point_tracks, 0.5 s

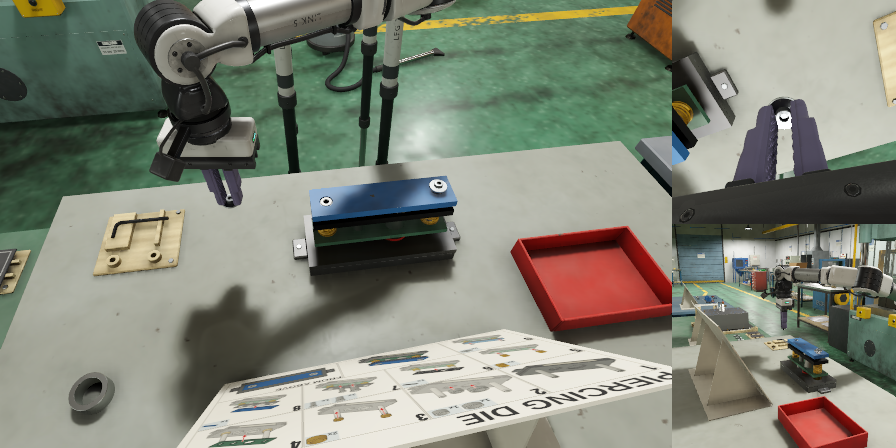R -156 -42 561, 2 62 79, -100 0 2, 12. Base. Camera 568, -1 -62 -78
0: (204.7, 127.0, 0.467)
1: (239.0, 194.2, 0.561)
2: (216.9, 194.2, 0.562)
base: (0.000, 0.000, 0.000)

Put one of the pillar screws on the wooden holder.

0: (114.9, 152.5, 0.485)
1: (160.2, 215.4, 0.577)
2: (143.4, 212.0, 0.582)
